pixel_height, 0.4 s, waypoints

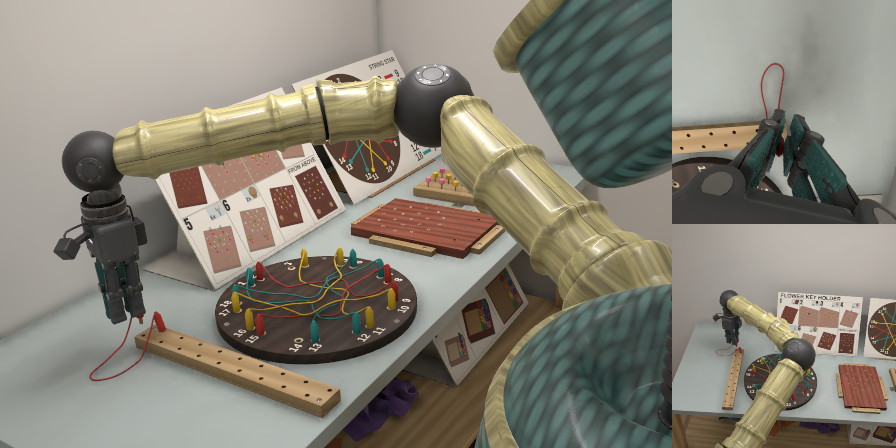R -358 537 1009, 0 100 1, -57 0 82, 11. Camera 618, -3 39 92, 100 6 0

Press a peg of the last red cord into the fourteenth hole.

R157281121499501500489
